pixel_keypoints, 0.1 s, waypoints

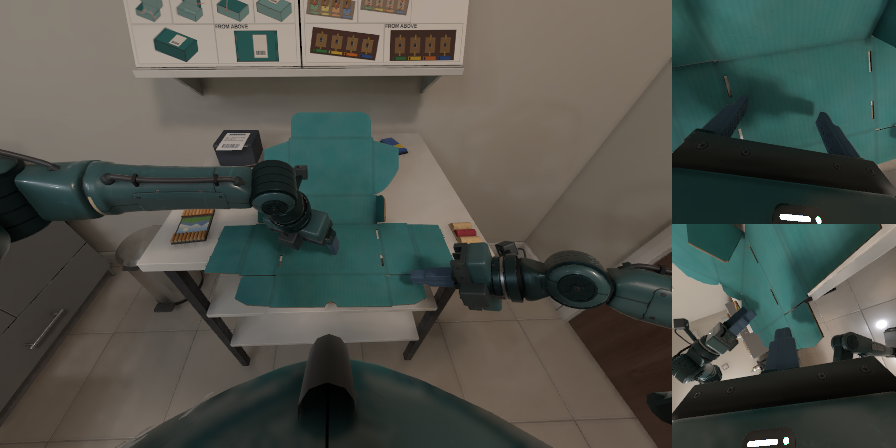R 152 98 456, -75 13 64, 49 77 42, 0. L -52 38 532, 17 42 89, 92 25 -29, 96. Base. Head -1 44. Camera 431, 0 -72 -70

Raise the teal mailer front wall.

R651616464573594475577605476 L459480512498529519448514498 B500500500 E497498
